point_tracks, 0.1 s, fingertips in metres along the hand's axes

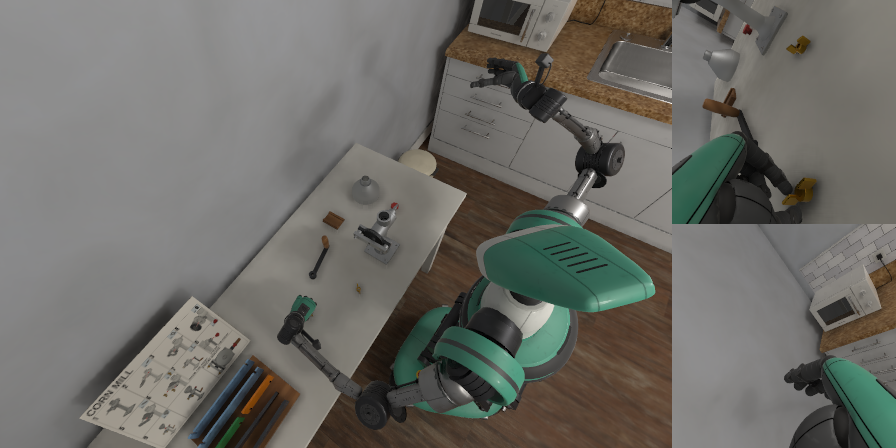R 419 -429 945, -76 -30 57, 58 -72 39, 96, tips 15 -12 123, 21 106 124, 4 106 125, -13 107 122, -28 104 102. L -116 330 1260, -19 32 93, -55 75 -37, 4, tips 15 -33 124, 15 -60 125, 6 -44 74, -10 -40 66, -21 -39 60. Base. Camera 1257, -9 -51 -86
0: (528.6, 74.0, 0.876)
1: (473.9, 83.6, 0.922)
2: (490.3, 61.5, 0.968)
3 thumb: (0.015, -0.012, 0.123)
4 index: (0.021, 0.106, 0.124)
5 middle: (0.004, 0.106, 0.125)
6 ring: (-0.013, 0.107, 0.122)
7 little: (-0.028, 0.104, 0.102)
10: (308.1, 307.3, 1.149)
11: (302.5, 312.7, 1.256)
12: (306.2, 307.4, 1.265)
13 thumb: (0.015, -0.033, 0.124)
14 index: (0.015, -0.060, 0.125)
15 middle: (0.006, -0.044, 0.074)
16 ring: (-0.010, -0.040, 0.066)
17 little: (-0.021, -0.039, 0.060)
base: (0.000, 0.000, 0.000)

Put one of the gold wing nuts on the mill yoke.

0: (528.6, 74.1, 0.876)
1: (473.9, 83.6, 0.922)
2: (490.3, 61.5, 0.968)
10: (307.9, 307.6, 1.149)
11: (302.7, 312.5, 1.257)
12: (305.8, 308.0, 1.264)
13 thumb: (0.015, -0.037, 0.124)
14 index: (0.016, -0.055, 0.125)
15 middle: (0.006, -0.044, 0.073)
16 ring: (-0.010, -0.040, 0.065)
17 little: (-0.021, -0.039, 0.059)
